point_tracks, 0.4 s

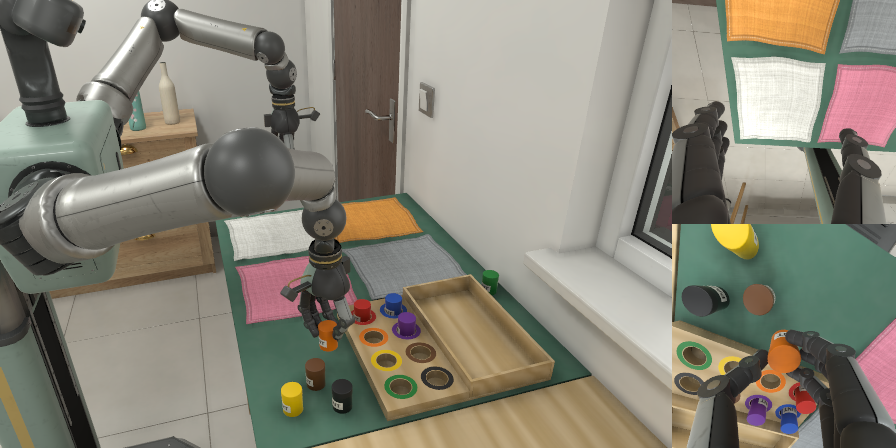R -15 197 996, 2 89 46, -71 -31 64, 33, tips 0 -25 145, 23 11 147, 0 25 147, -23 8 147. L -132 -172 1411, 2 89 46, 27 44 -86, 126, tips 0 76 145, 23 -74 147, 0 -74 147, -23 -74 147. Base. Camera 721, -2 -89 -46
0: (325.1, 272.8, 0.941)
1: (336.7, 331.7, 0.979)
2: (317.6, 319.6, 1.013)
3: (0.000, -0.025, 0.145)
4: (0.023, 0.011, 0.147)
5: (0.000, 0.025, 0.147)
6: (-0.023, 0.008, 0.147)
10: (283.5, 116.3, 1.356)
11: (291.8, 169.0, 1.349)
12: (281.6, 151.1, 1.474)
13: (0.000, 0.076, 0.145)
14: (0.023, -0.074, 0.147)
15: (0.000, -0.074, 0.147)
16: (-0.023, -0.074, 0.147)
base: (0.000, 0.000, 0.000)

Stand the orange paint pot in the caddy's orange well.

0: (343.1, 264.2, 0.950)
1: (349.7, 321.8, 0.992)
2: (338.3, 312.1, 1.019)
3: (0.000, -0.016, 0.143)
4: (0.023, 0.006, 0.145)
5: (0.000, 0.019, 0.146)
6: (-0.023, 0.003, 0.145)
10: (283.8, 116.4, 1.357)
11: (292.1, 169.1, 1.349)
12: (281.9, 151.2, 1.475)
